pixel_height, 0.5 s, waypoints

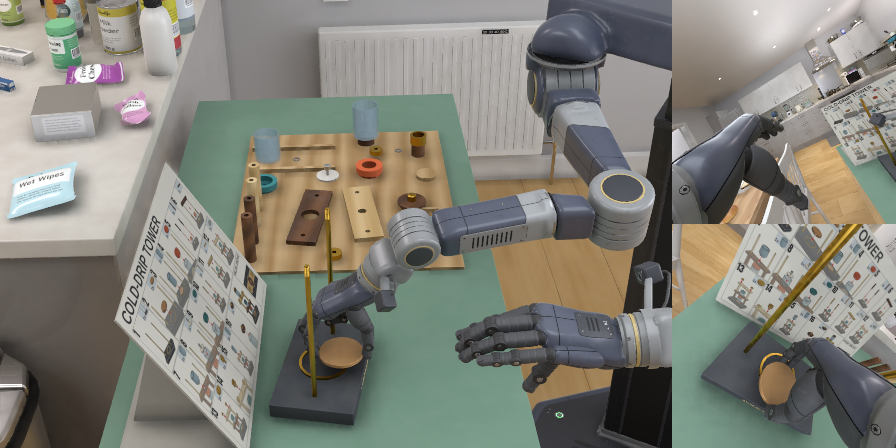R -27 950 1111, 1 100 0, -98 0 17, 64, tips 15 4 124, 24 83 125, 7 84 125, -10 42 57, -22 41 52. L 166 724 817, -71 69 12, 70 71 9, 96, tips 15 12 123, 21 -106 124, 4 -106 125, -13 -107 122, -28 -104 102. Base. Camera 1013, -2 54 84, 100 3 0

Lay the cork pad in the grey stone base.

R323351053500500500485t500509500i499495500m500495500r500500500l500500500 L499361289500500500500 B500500500
